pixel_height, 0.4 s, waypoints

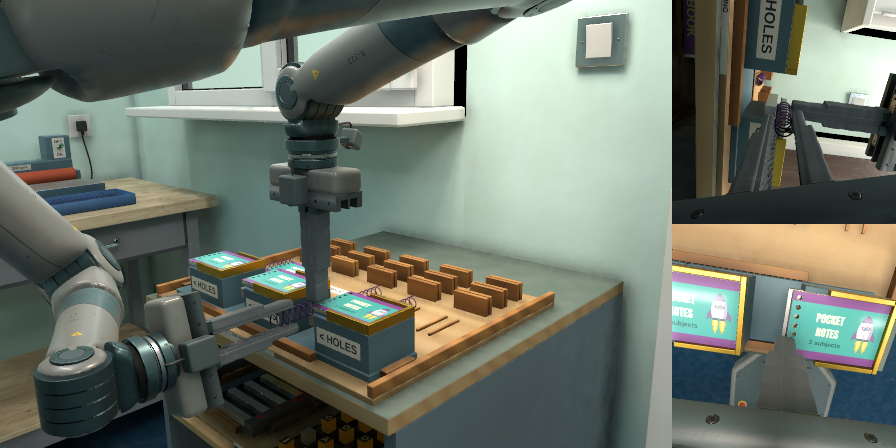R -33 264 750, 0 100 0, 69 0 -72, 0. L -75 285 707, 72 1 69, -19 -96 21, 20. Base. Camera 360, -1 23 97, 100 3 0

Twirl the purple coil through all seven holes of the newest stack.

R316291093500500499500 L282317074500500500515 B500499500
